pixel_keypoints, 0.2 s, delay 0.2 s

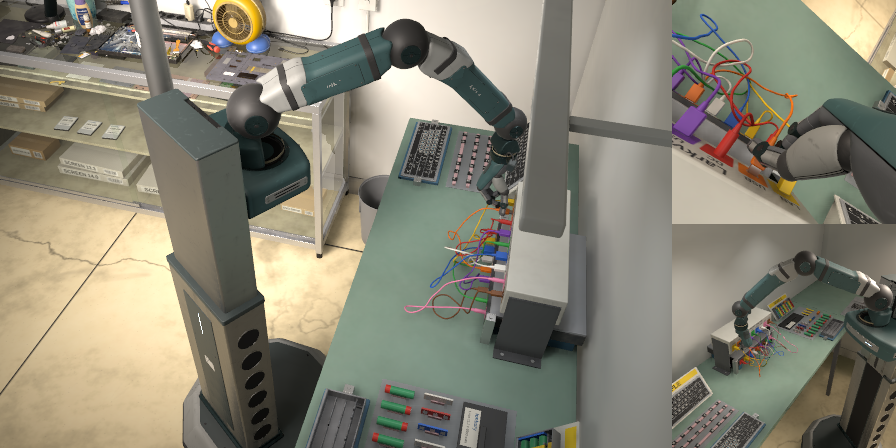R 433 -48 1633, 55 74 38, -73 21 64, 0, tips 49 46 117, 22 47 120, 6 41 64. Base. Camera 1255, 0 -72 -69

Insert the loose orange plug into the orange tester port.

R642422501673469498666473499t488506501i500497498m500500500
